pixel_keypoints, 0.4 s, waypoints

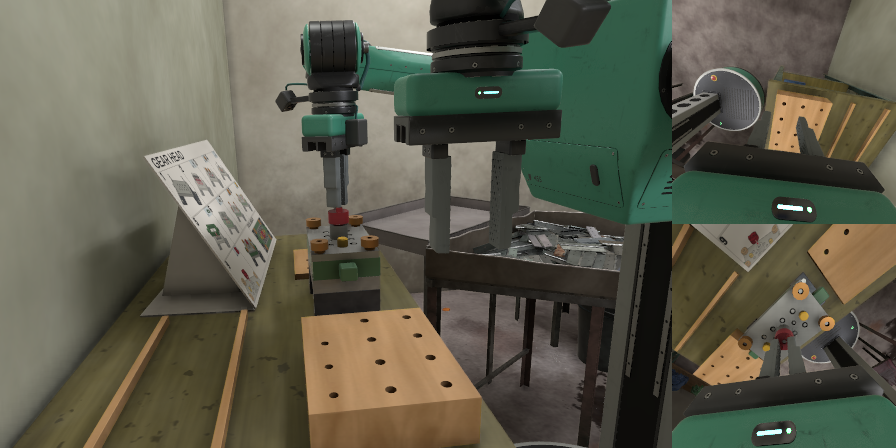R 2 -39 675, 4 97 24, 45 -23 86, 12. L 106 8 360, 4 97 25, -99 7 -9, 39. Camera 1141, -4 -97 -24

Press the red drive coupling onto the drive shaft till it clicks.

R497334499491464481509453516 L638274501597514500668507500
